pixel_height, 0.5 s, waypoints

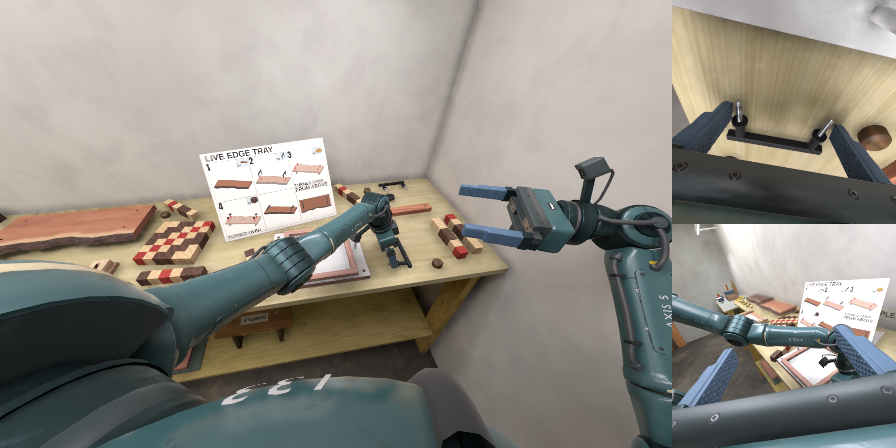R 231 237 311, -94 7 34, 34 -1 94, 110. L 172 553 499, 33 94 6, -14 -2 99, 110. Base. Camera 575, 0 66 75, 100 0 0

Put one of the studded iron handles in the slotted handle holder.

L387250017500500501500 B500500500
